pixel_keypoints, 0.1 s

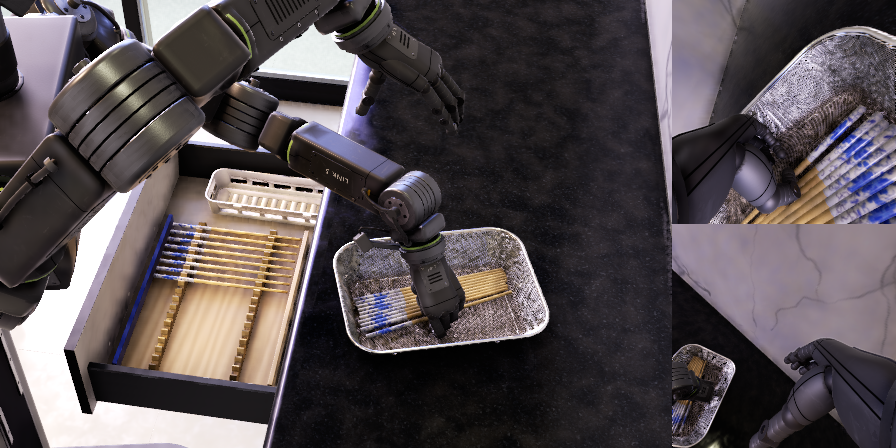R 79 -124 1108, -2 70 71, 99 10 -7, 81, tips 13 -10 103, 18 89 104, 3 90 105, -11 90 102, -24 88 86. L 140 145 1480, 7 57 82, -37 -75 55, 6, tips 14 -26 91, 15 -53 92, 5 -36 62, -8 -34 55, -18 -33 50. Base. Camera 1362, 1 -70 -71

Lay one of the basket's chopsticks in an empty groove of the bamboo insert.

R578195500 L589582505589638503595654504t500499499i500501500m500500500r500500501l500500500 B500500500
